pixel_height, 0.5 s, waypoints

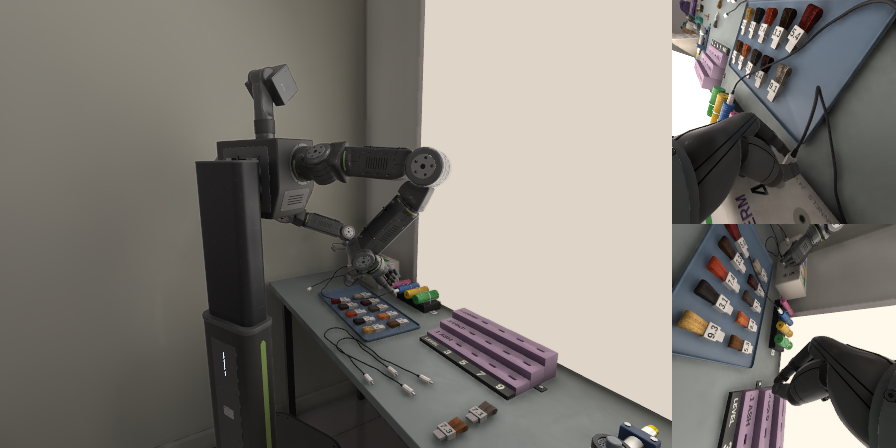R 172 413 987, 56 82 -12, 21 -1 98, 0, tips 12 33 104, 15 42 105, 6 37 58, -8 34 51, -18 34 46. L 102 521 1456, 21 89 40, -37 -31 88, 4, tips 14 -26 104, 13 -48 106, 6 -38 55, -9 -35 49, -18 -35 45. Base. Camera 574, 0 19 98, 100 2 0

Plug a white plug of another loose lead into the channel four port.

R393292161t501503499i500497499m500500500r500500501l500500500 L362273053504507495496t499493499i501507498m500501501r500500500l500500500 B500500500
